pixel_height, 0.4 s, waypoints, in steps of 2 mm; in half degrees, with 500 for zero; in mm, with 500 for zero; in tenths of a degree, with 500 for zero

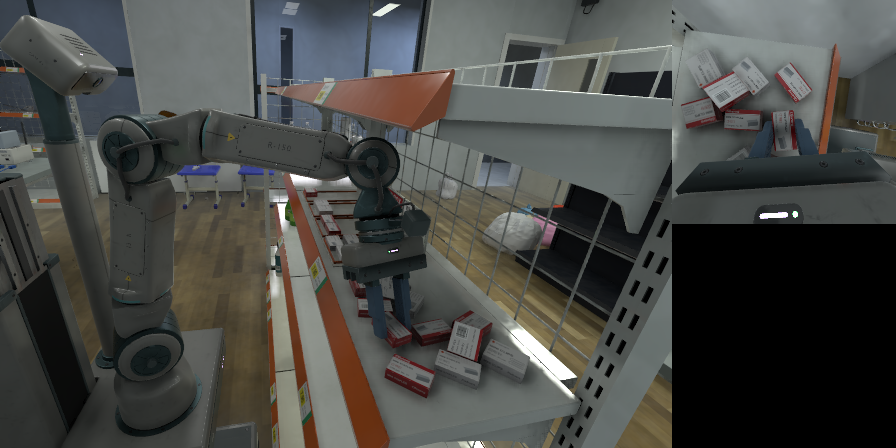R 96 297 365, 18 92 -34, -89 1 -45, 30. Base. Camera 1280, 2 38 93, 100 -5 0

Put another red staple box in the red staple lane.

R395275510503446472492 B500500500
